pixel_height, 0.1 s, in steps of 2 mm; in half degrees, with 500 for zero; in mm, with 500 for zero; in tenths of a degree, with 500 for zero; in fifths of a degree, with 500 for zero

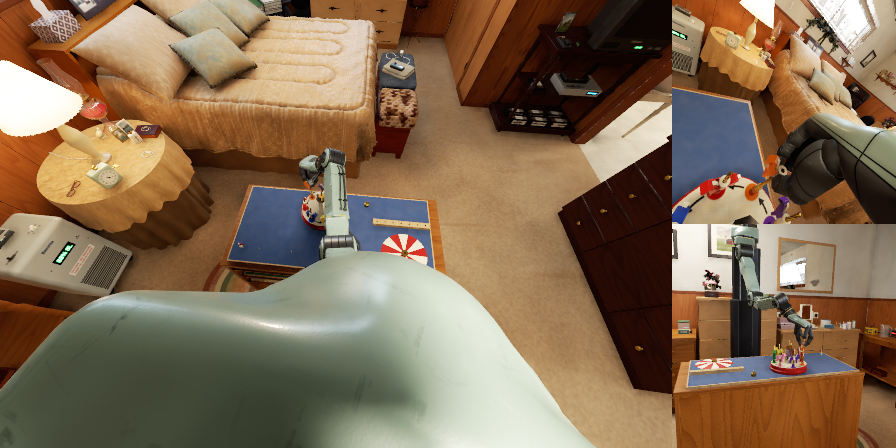R -112 795 654, -4 100 4, -66 -6 74, 11, tips 19 40 149, 31 71 150, 8 71 150, -13 51 68. Base. Head 21 62. Camera 1726, 0 88 48, 100 0 0

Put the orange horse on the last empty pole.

R309181462500500500489t501510497i499495498m499496498r500499500 B500500500 E499500
